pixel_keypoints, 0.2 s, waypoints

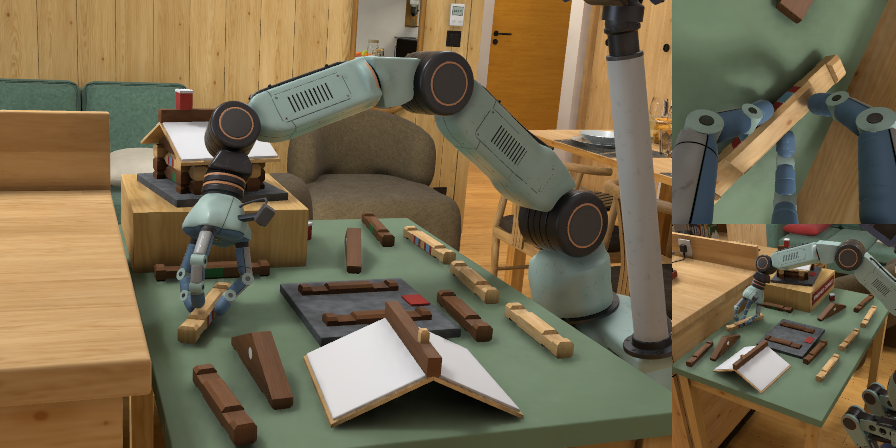R -176 106 1143, -10 95 -30, -92 -20 -33, 32, tips 0 -19 146, 27 16 147, -17 12 146. Base. Camera 426, 6 -97 -25

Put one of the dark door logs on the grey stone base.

R383493501384622499357615503t500505498i500499500m506493497 B500500500
